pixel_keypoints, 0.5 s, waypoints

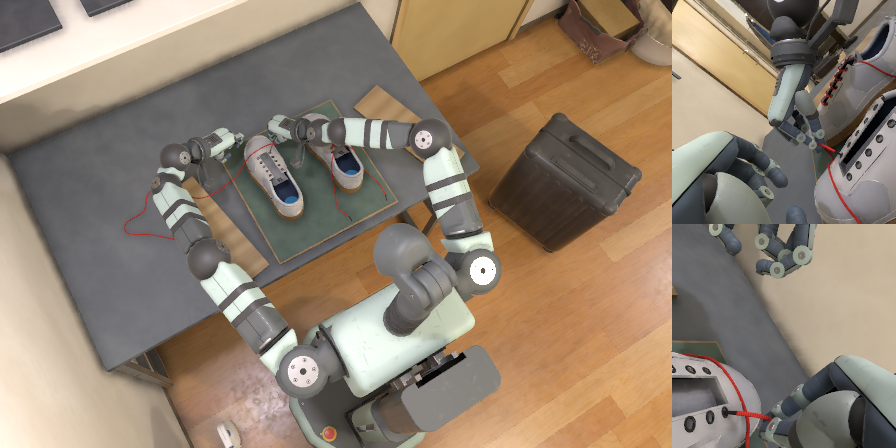R -167 -230 1566, -27 25 93, -78 -62 -6, 0, tips 12 35 105, 15 42 105, 5 37 56, -8 35 50. L -265 -189 1491, 18 14 97, -67 74 1, 10, tips 14 -23 90, 14 -55 91, 5 -36 62, -8 -34 55. Base. Camera 2260, 6 -35 -94

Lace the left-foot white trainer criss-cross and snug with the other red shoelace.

R446344509440376507433371506t502508498i501493498m500500500r500500500 L383370500398395500402386500t500495500i500506500m500500500r500500500 B500500500
